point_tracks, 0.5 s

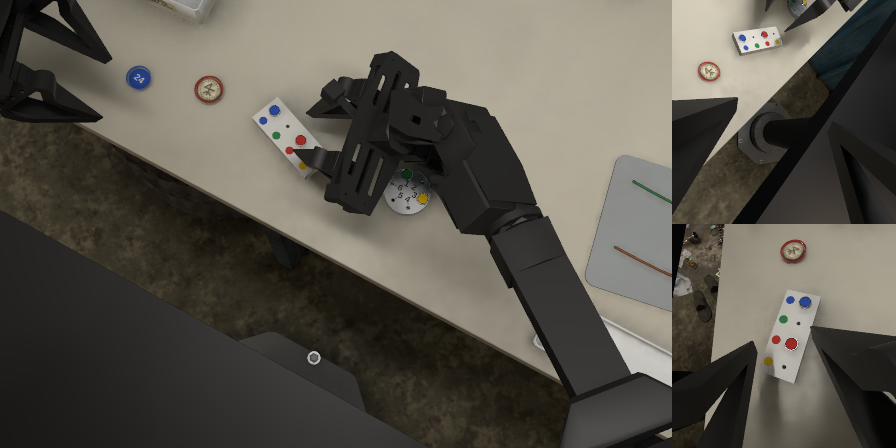R -24 -91 827, -62 -6 78, 33 -93 19, 40. L -214 -122 712, 60 41 69, 3 85 -53, 66. Camera 852, 0 -20 -98
0: (391.3, 130.0, 0.733)
1: (301.5, 160.5, 0.821)
2: (321.1, 107.0, 0.832)
10: (-35.5, 1.2, 0.629)
11: (82.9, 121.8, 0.689)
12: (95.8, 47.0, 0.735)

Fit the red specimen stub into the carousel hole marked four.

0: (389.2, 129.0, 0.738)
1: (302.5, 153.8, 0.827)
2: (318.2, 111.2, 0.836)
